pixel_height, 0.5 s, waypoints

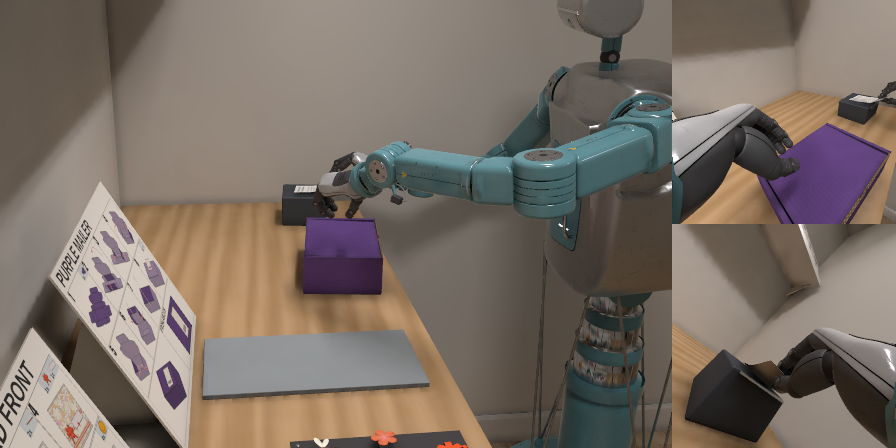R 7 526 1883, -80 55 26, -52 -84 17, 0, tips 15 41 123, 20 51 125, 4 53 125. L 19 466 1453, 6 81 58, 95 14 -29, 18, tips 15 -30 125, 21 -63 125, 4 -64 125. Base. Camera 627, 1 32 95, 100 -2 0

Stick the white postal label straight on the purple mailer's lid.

R334156167500500500500t501509497i500492497m500496498 L340209162499502501501t500499500i500500500m500500500 B500500500
